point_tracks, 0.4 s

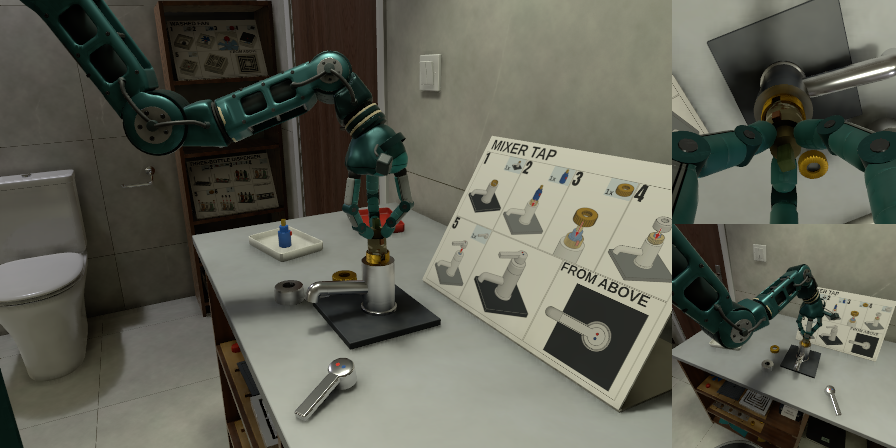R 65 6 792, 4 95 31, -89 -10 44, 15, tips 0 -15 152, 14 8 151, -14 8 151. Camera 1229, -4 -95 -31
0: (374.5, 151.8, 0.756)
1: (386.2, 227.9, 0.785)
2: (365.9, 225.6, 0.800)
3: (0.000, -0.015, 0.152)
4: (0.014, 0.008, 0.151)
5: (-0.014, 0.008, 0.151)

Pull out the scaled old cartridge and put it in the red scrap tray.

0: (373.4, 126.6, 0.757)
1: (381.3, 202.8, 0.791)
2: (369.5, 201.9, 0.799)
3: (0.000, -0.002, 0.145)
4: (-0.003, -0.001, 0.141)
5: (0.004, -0.003, 0.140)
